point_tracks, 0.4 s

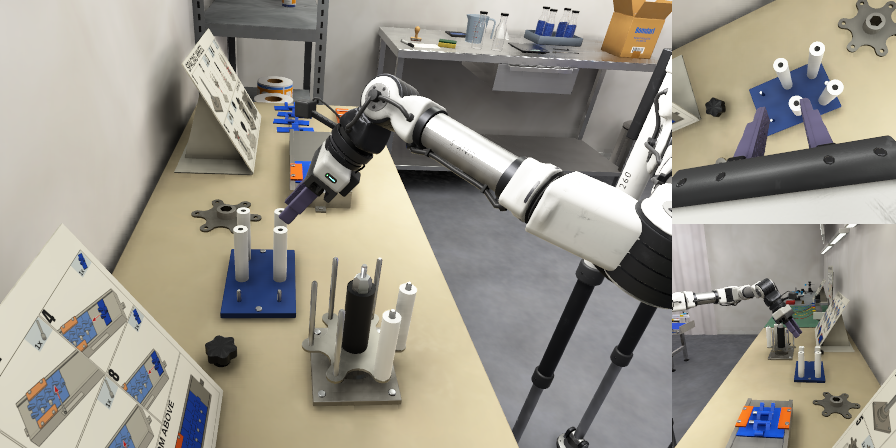R -70 -26 761, -65 61 45, 11 -51 85, 38. Camera 546, 7 -85 -52
0: (340.4, 154.3, 0.707)
1: (286.8, 215.6, 0.737)
2: (293.6, 197.7, 0.786)

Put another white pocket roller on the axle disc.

0: (327.4, 166.8, 0.731)
1: (275.0, 223.6, 0.764)
2: (284.2, 206.1, 0.813)
